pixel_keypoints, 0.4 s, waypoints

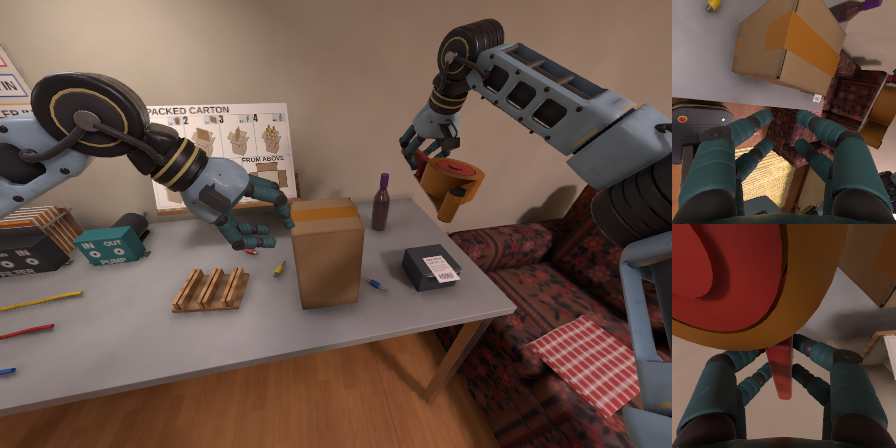R 196 -153 531, -3 50 87, -100 4 -6, 15, tips 18 -17 131, 19 14 130, -19 14 129, -19 -17 131. L -100 3 362, 54 48 69, 70 -71 -5, 24, tips 19 20 131, 19 -20 131, -19 -20 131, -19 20 131. Base. Head -10 35. Camera 533, 0 -82 -58

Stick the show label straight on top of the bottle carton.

R604331493585401494577402495t500525488i500463474m500466478r500539476 L367434494446490496429515495t500499500i500500500m500500500r500500500 B513498512 E497503
